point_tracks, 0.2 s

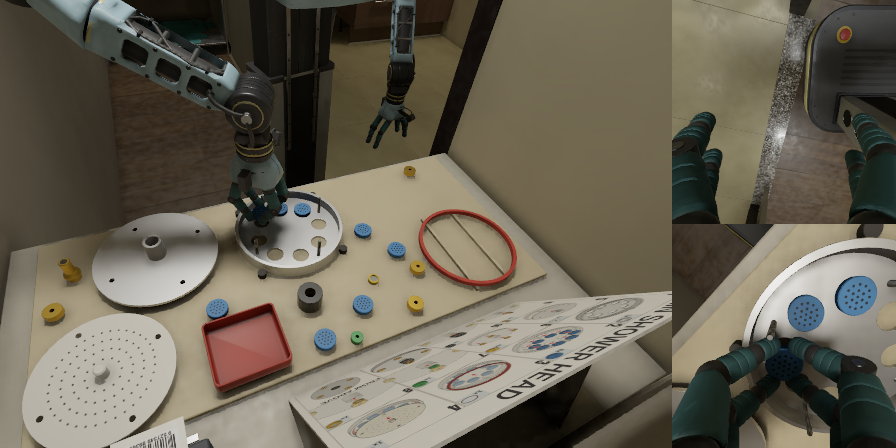R -142 -25 710, -8 68 73, 95 27 -14, 6, tips 19 -10 130, 19 12 130, -19 12 130, -19 -11 130. L 173 -297 1285, -8 68 73, -80 39 -45, 112, tips 19 66 131, 19 -66 131, -19 -66 131, -19 66 131. Base. Camera 1358, 8 -68 -73
0: (254.9, 158.1, 0.623)
1: (253.0, 207.7, 0.712)
2: (265.7, 211.3, 0.708)
3: (0.019, -0.010, 0.130)
4: (0.019, 0.012, 0.130)
5: (-0.019, 0.012, 0.130)
6: (-0.019, -0.011, 0.130)
10: (392.8, 103.4, 1.197)
11: (371.3, 141.2, 1.255)
12: (400.0, 130.1, 1.315)
13: (0.019, 0.066, 0.131)
14: (0.019, -0.066, 0.131)
15: (-0.019, -0.066, 0.131)
16: (-0.019, 0.066, 0.131)
base: (0.000, 0.000, 0.000)

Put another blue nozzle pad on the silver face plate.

0: (255.7, 162.4, 0.630)
1: (255.1, 211.4, 0.719)
2: (264.9, 214.2, 0.716)
3: (0.018, -0.004, 0.128)
4: (0.020, 0.003, 0.126)
5: (-0.018, 0.003, 0.126)
6: (-0.018, -0.003, 0.127)
10: (392.7, 103.3, 1.198)
11: (371.2, 141.1, 1.255)
12: (399.9, 130.1, 1.315)
